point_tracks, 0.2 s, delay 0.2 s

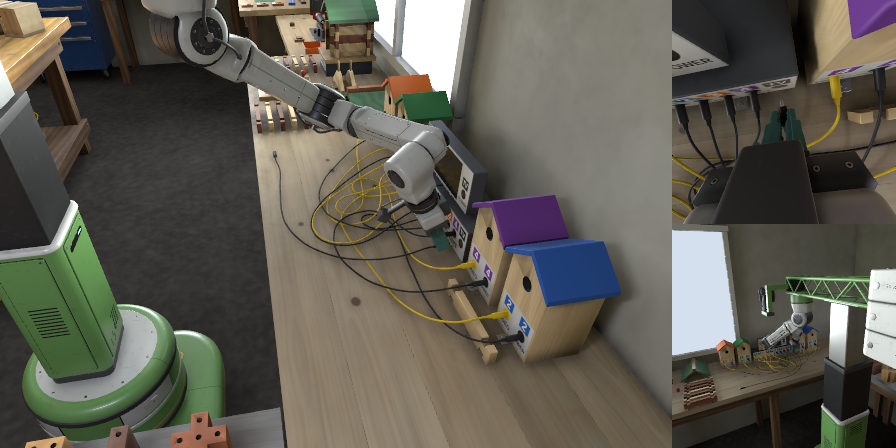R 237 41 1052, 42 68 60, 19 58 -79, 11. Base. Camera 712, 0 -80 -60
0: (423.2, 203.9, 0.980)
1: (437.2, 237.0, 1.065)
2: (442.2, 245.3, 1.040)
base: (0.000, 0.000, 0.000)

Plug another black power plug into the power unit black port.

0: (433.9, 202.6, 0.983)
1: (448.2, 237.0, 1.063)
2: (451.7, 242.4, 1.047)
